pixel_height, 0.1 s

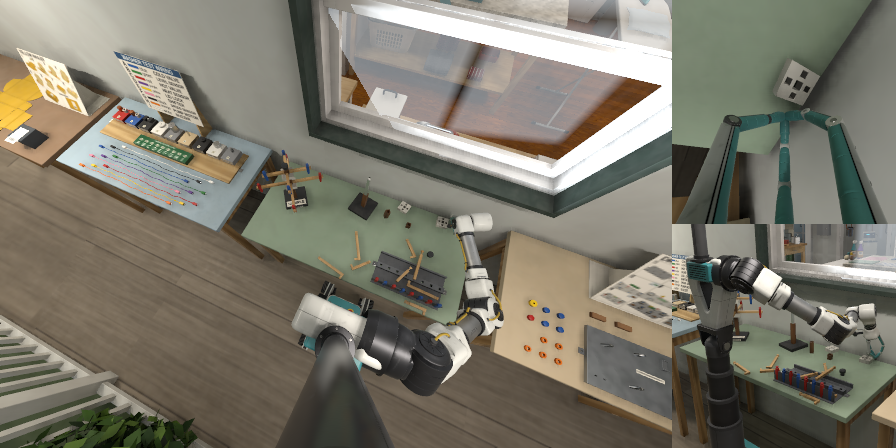R 638 1134 464, 15 93 34, 36 -37 85, 0, tips 0 -4 199, 5 4 200, -5 4 200. Base. Camera 1179, -1 92 38, 100 1 0

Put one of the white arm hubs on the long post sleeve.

R446220045t500505499i495497498m505497498 B500500500
